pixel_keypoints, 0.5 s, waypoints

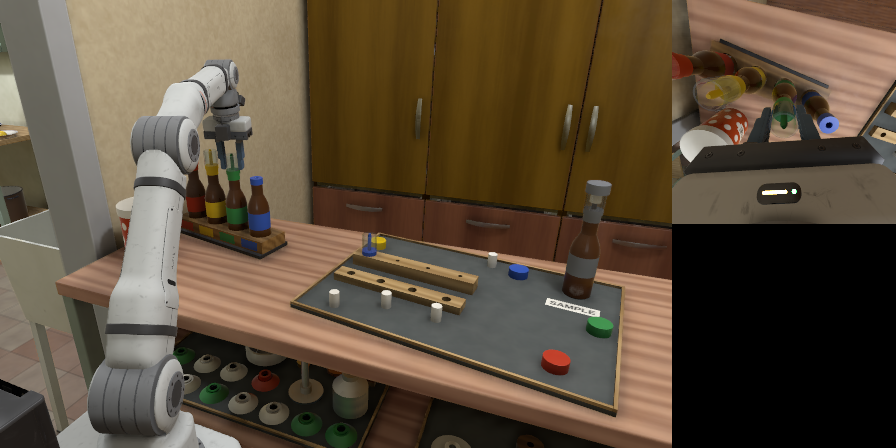R -268 -155 1207, 2 88 48, 99 5 -12, 35. Base. Camera 1662, -1 -93 -38

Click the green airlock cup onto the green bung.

R391341506393409501401409504 B500500500
